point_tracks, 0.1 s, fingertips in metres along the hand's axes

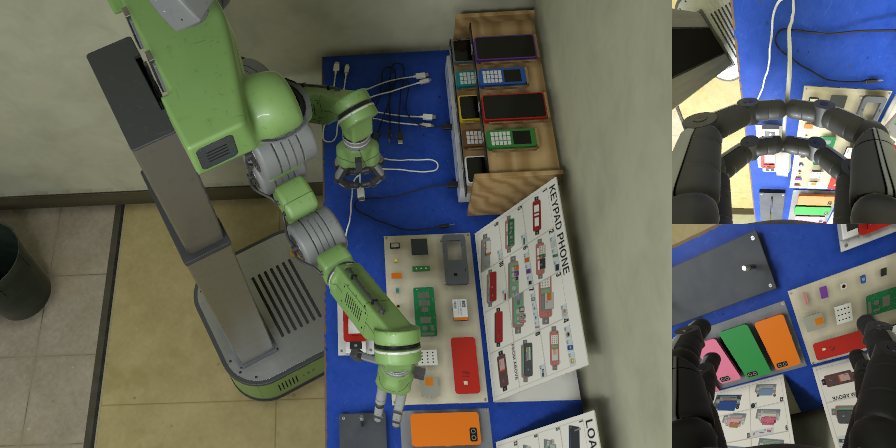R 122 322 1542, 7 46 88, 29 -86 43, 126, tips 18 -74 147, 18 74 147, -18 74 147, -18 -74 147. L 55 -99 1763, 7 52 85, 100 -8 -4, 0, tips 19 8 131, 18 -5 130, -18 -8 131, -18 7 131. Base. Camera 2527, -6 -46 -88
0: (396.1, 366.1, 1.436)
1: (386.3, 419.2, 1.511)
2: (405.0, 350.2, 1.573)
3 thumb: (0.018, -0.074, 0.147)
4 index: (0.018, 0.074, 0.147)
5 middle: (-0.018, 0.074, 0.147)
6 ring: (-0.018, -0.074, 0.147)
10: (356.5, 148.1, 1.661)
11: (363.4, 179.3, 1.763)
12: (354.7, 180.0, 1.764)
13 thumb: (0.019, 0.008, 0.131)
14 index: (0.018, -0.005, 0.130)
15 middle: (-0.018, -0.008, 0.131)
16 ring: (-0.018, 0.007, 0.131)
base: (0.000, 0.000, 0.000)

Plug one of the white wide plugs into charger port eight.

0: (396.2, 366.1, 1.436)
1: (386.4, 419.3, 1.511)
2: (405.0, 350.2, 1.573)
10: (358.8, 143.1, 1.671)
11: (365.6, 172.0, 1.776)
12: (357.5, 174.9, 1.774)
13 thumb: (0.019, -0.003, 0.123)
14 index: (0.018, 0.011, 0.119)
15 middle: (-0.018, 0.009, 0.120)
16 ring: (-0.018, -0.011, 0.119)
base: (0.000, 0.000, -0.001)
